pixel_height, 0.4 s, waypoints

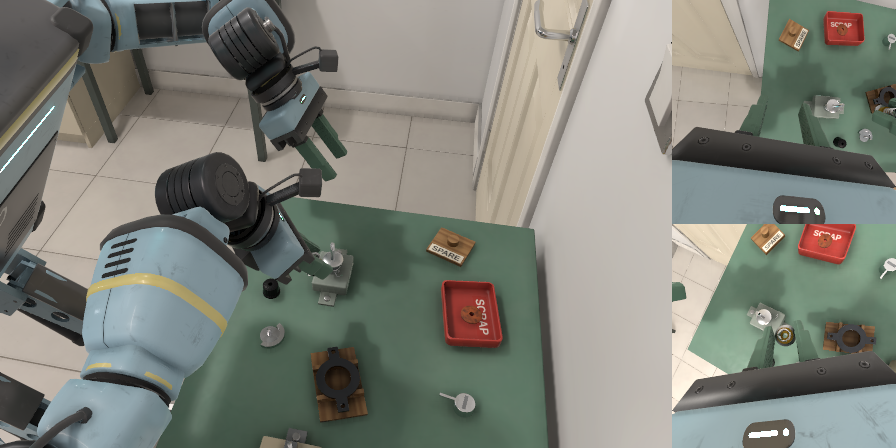R -33 551 452, 51 82 25, 45 0 -89, 28. L -11 533 628, 55 82 -17, -30 0 -95, 44. Base. Camera 662, -1 73 68, 100 1 0

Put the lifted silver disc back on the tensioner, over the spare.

R331229109500500500472 L349111159501478500500 B500500500
